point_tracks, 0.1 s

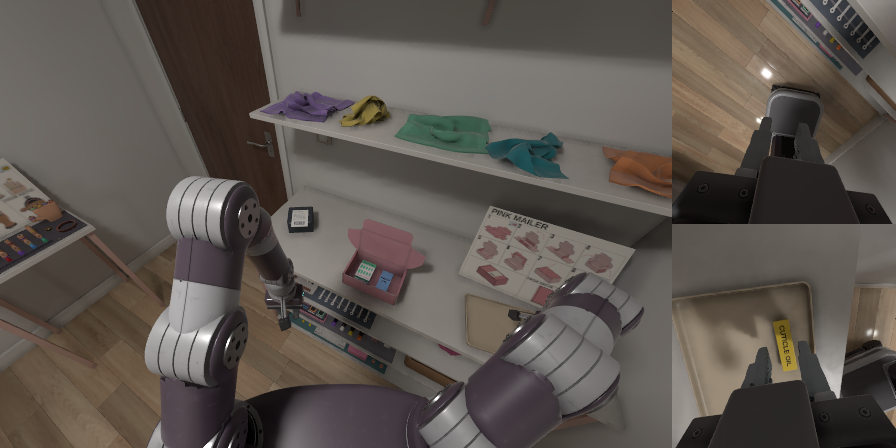R 627 375 751, 23 75 62, -27 66 -70, 34. L -135 261 721, 0 69 72, 100 -1 1, 30. Base. Camera 858, 0 -72 -70
0: (550.6, 325.7, 0.677)
1: (535.7, 336.0, 0.770)
2: (541.1, 353.7, 0.733)
10: (282.8, 291.4, 0.635)
11: (297.7, 311.1, 0.722)
12: (280.8, 311.3, 0.721)
base: (0.000, 0.000, 0.000)

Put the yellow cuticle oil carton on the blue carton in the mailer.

0: (547.0, 328.1, 0.689)
1: (532.5, 337.8, 0.783)
2: (538.0, 355.4, 0.745)
10: (282.8, 291.5, 0.635)
11: (297.7, 311.1, 0.722)
12: (280.8, 311.3, 0.721)
